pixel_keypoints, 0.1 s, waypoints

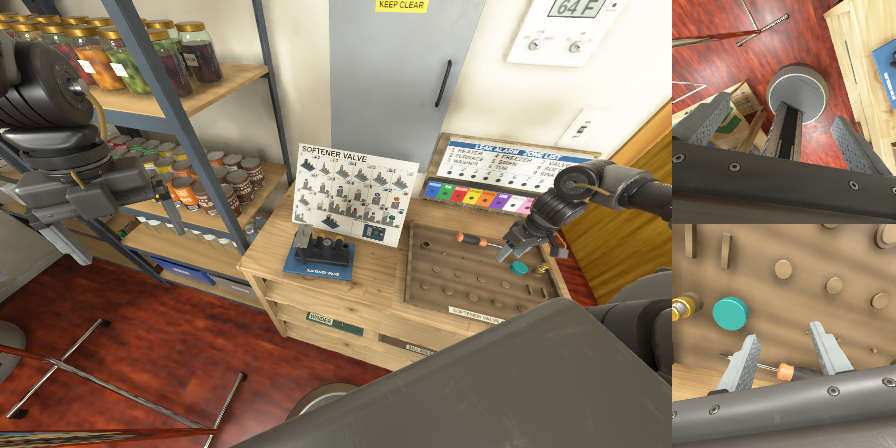R 535 97 693, -1 67 74, -97 18 -17, 55. L -316 25 352, -7 76 65, 82 -33 47, 110. Head -20 48. Camera 1510, 0 -67 -74

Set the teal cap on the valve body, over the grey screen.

R713510507694541512677554500 L247418497 E502500
